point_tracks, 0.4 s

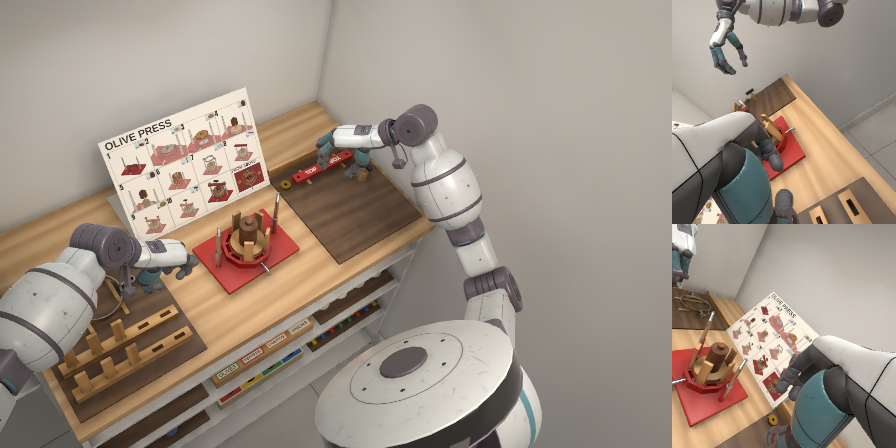R 3 -147 1561, -31 51 80, -90 -42 -9, 45, tips 22 25 153, 34 90 155, 9 91 154. L -376 131 1383, -15 57 81, -78 44 -45, 15, tips 24 -33 133, 26 -83 136, 9 -54 92. Base. Camera 1430, 15 -58 -80
0: (352.2, 136.0, 1.464)
1: (347.9, 170.9, 1.563)
2: (324.7, 159.8, 1.558)
3: (0.022, 0.025, 0.153)
4: (0.034, 0.090, 0.155)
5: (0.009, 0.091, 0.154)
10: (164.4, 252.8, 1.286)
11: (161.6, 284.6, 1.375)
12: (175.3, 277.2, 1.391)
13: (0.024, -0.033, 0.133)
14: (0.026, -0.083, 0.136)
15: (0.009, -0.054, 0.092)
base: (0.000, 0.000, 0.000)

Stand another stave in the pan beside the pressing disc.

0: (351.9, 136.3, 1.465)
1: (347.8, 171.2, 1.564)
2: (324.6, 160.1, 1.559)
3: (0.021, 0.025, 0.153)
10: (118.6, 276.6, 1.266)
11: (118.9, 308.1, 1.354)
12: (133.1, 299.5, 1.371)
13: (0.024, -0.034, 0.133)
